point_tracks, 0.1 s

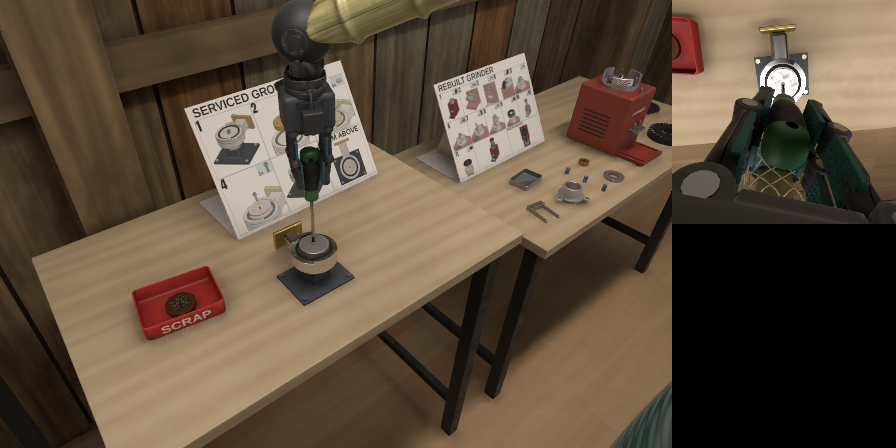R -44 -91 842, 1 77 64, 97 -18 19, 31. Camera 704, -2 -79 -62
0: (305.6, 104.3, 0.765)
1: (294.6, 171.6, 0.837)
2: (323.7, 167.0, 0.847)

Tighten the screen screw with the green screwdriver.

0: (302.0, 105.4, 0.765)
1: (296.4, 169.0, 0.846)
2: (319.9, 171.1, 0.838)
